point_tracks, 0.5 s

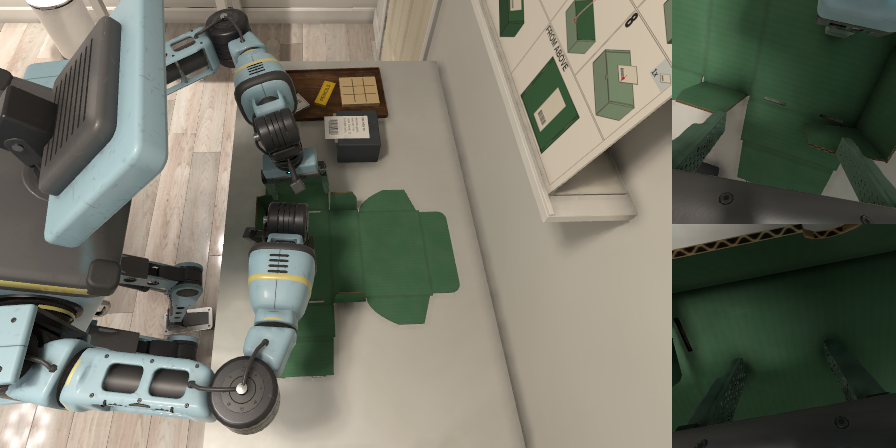R -92 95 955, -2 48 88, -10 -87 48, 76. L -82 -77 957, 13 47 87, -99 14 7, 109. Base. Camera 898, 3 -48 -87
0: (291.0, 241.0, 0.850)
1: (296.0, 283.8, 0.932)
2: (293.7, 245.5, 0.978)
10: (287.6, 157.9, 0.853)
11: (272.1, 193.4, 0.962)
12: (327.0, 185.5, 0.953)
base: (0.000, 0.000, 0.000)

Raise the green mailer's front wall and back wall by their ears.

0: (291.6, 244.2, 0.859)
1: (296.3, 286.2, 0.942)
2: (293.9, 248.1, 0.988)
10: (300.3, 154.7, 0.852)
11: (281.4, 190.2, 0.960)
12: (337.2, 183.9, 0.953)
